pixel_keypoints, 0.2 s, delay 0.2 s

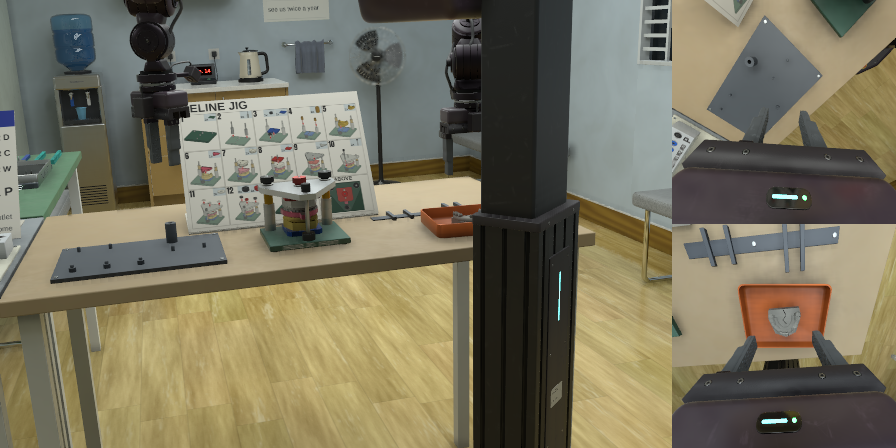R 271 -115 1505, 5 97 26, 97 -10 22, 80. L -312 -121 1359, 4 97 26, 76 14 -64, 44. Base. Camera 413, -5 -97 -26

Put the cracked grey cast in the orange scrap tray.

R632321498609413499655406499 L322301500 B500500500
